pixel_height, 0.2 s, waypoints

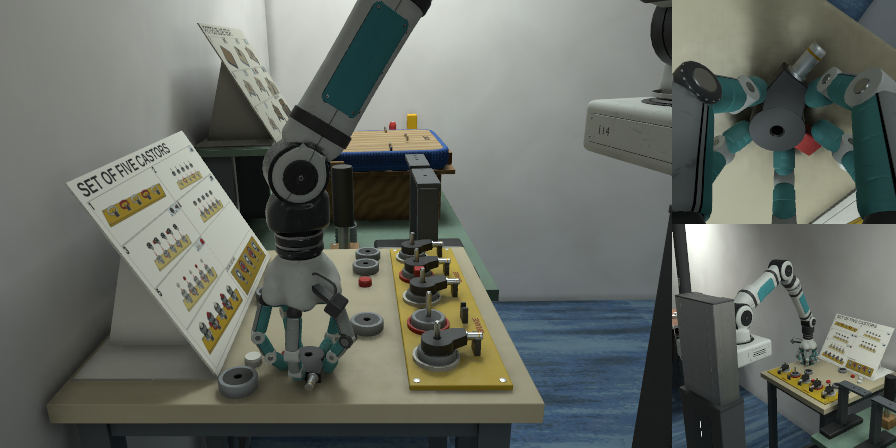R -53 385 617, 0 100 0, -89 0 46, 45, tips 0 -31 146, 30 -6 145, 19 23 144, -18 25 145, -30 -10 146. Base. Camera 399, -1 31 95, 100 4 0

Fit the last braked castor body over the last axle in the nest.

R330334039500464500483t500507498i490497498m494497498r505493497l510505496 B500500500
